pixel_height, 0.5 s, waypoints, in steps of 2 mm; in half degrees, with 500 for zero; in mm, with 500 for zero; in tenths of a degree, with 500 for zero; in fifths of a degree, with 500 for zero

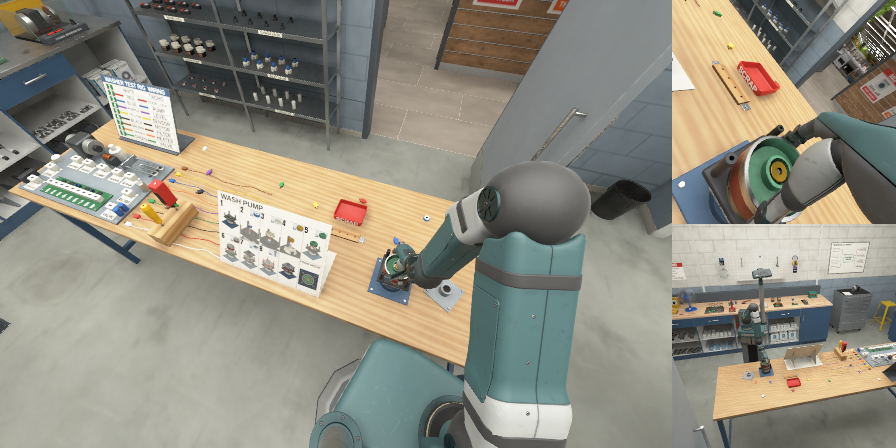R 211 783 357, 0 100 0, 4 0 100, 96, tips 15 -13 123, 23 103 125, 6 106 125. Base. Head 35 56. Camera 915, 0 83 56, 100 0 0

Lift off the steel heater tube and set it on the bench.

R397265066500500500496t500503501i500498500m500491500 B500500500 E500500
